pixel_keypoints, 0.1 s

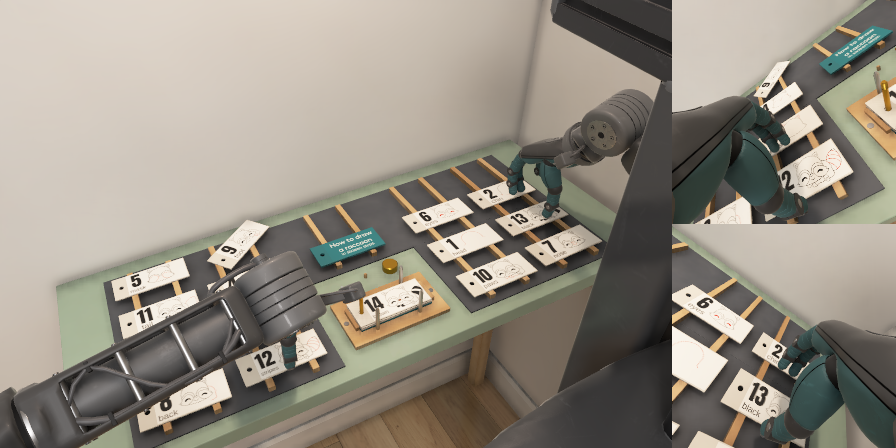R 334 -44 949, 5 76 65, -42 -57 71, 61, tips 15 9 125, 24 85 126, 7 85 125, -10 40 66. L -78 156 757, 5 76 65, 43 57 -70, 62, tips 15 -8 125, 24 -85 126, 7 -85 126, -10 -40 66. Base. Camera 1469, -6 -77 -63

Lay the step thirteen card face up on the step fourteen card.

R711374511714484509680444512t500500500i500501500r500500500 L431578500453705497431637502t500501500i500500500m500500500r500500500
